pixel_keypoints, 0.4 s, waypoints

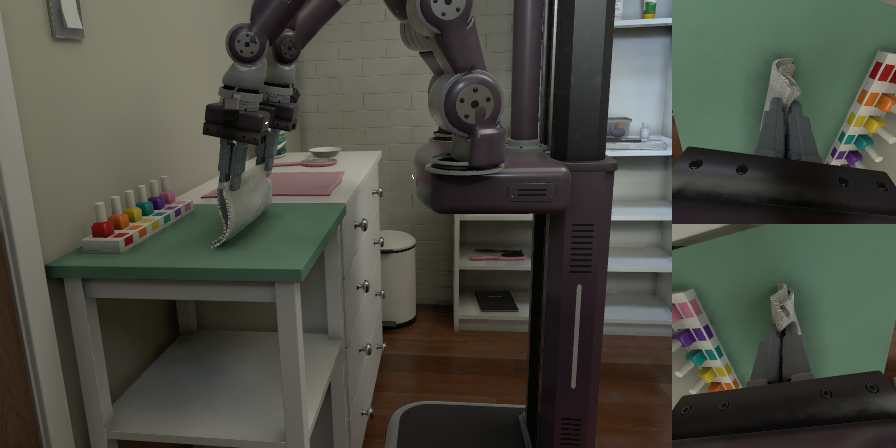R -140 -120 1200, -16 95 28, 97 20 -12, 7. L -177 -71 1015, -17 94 29, -97 -21 12, 8. Base. Camera 1086, -4 -97 -25

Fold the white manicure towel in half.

R460356505450445503461447504 L430374506419479504432482504
